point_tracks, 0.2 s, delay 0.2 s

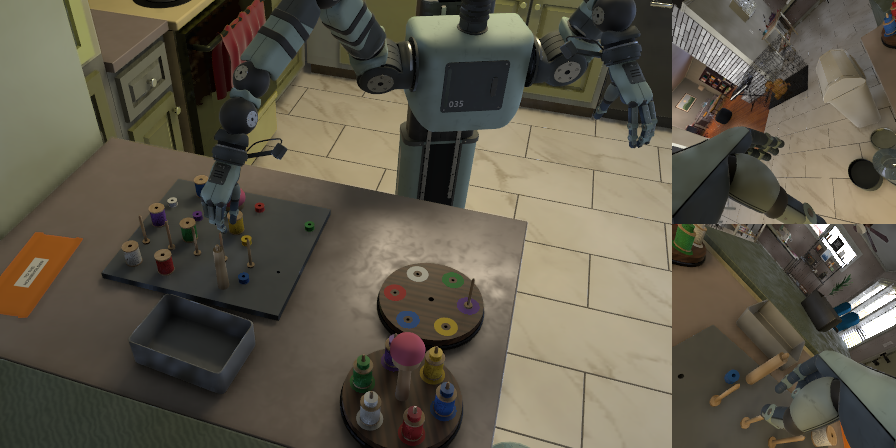R -204 -1 1209, 2 79 61, -42 56 -72, 9, tips 13 24 104, 13 54 105, 5 37 62, -8 34 55. L 509 -174 1161, -1 75 66, -38 -61 70, 81, tips 13 10 103, 18 -89 104, 3 -89 105, -11 -90 102. Base. Camera 910, 0 -75 -66
0: (218.6, 169.1, 1.136)
1: (231.1, 218.4, 1.220)
2: (222.9, 227.0, 1.199)
3: (0.013, 0.024, 0.104)
4: (0.013, 0.054, 0.105)
5: (0.005, 0.037, 0.062)
6: (-0.008, 0.034, 0.055)
10: (636.3, 66.5, 1.082)
11: (597.0, 113.5, 1.196)
12: (635.1, 141.4, 1.126)
13: (0.013, 0.010, 0.103)
14: (0.018, -0.089, 0.104)
15: (0.003, -0.089, 0.105)
16: (-0.011, -0.090, 0.102)
base: (0.000, 0.000, 0.000)

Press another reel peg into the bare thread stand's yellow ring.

0: (207.5, 170.1, 1.146)
1: (220.3, 219.1, 1.229)
2: (211.8, 227.3, 1.209)
4: (0.012, 0.055, 0.105)
10: (636.6, 66.7, 1.082)
11: (597.3, 113.6, 1.196)
12: (635.4, 141.6, 1.126)
